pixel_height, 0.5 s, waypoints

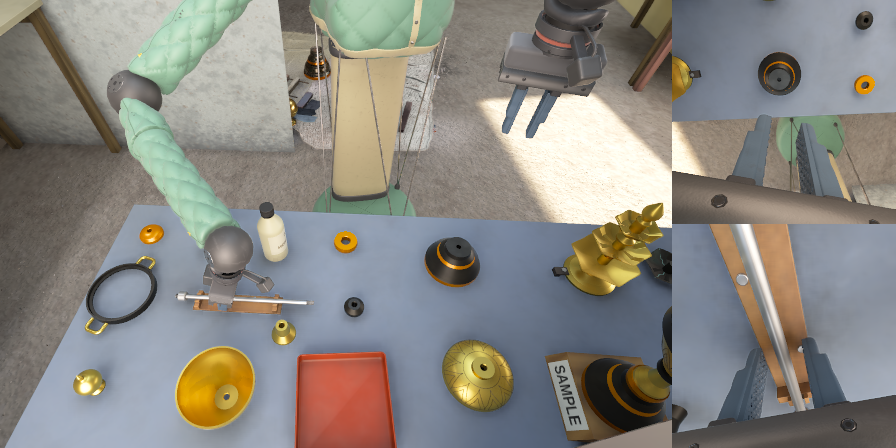R -255 767 395, -27 96 1, -6 0 -100, 32. L 274 339 457, 0 100 0, -95 0 33, 23. Base. Camera 792, 0 78 62, 100 0 0

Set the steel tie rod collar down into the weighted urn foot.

R224297023500500500468 L519125453 B500500500
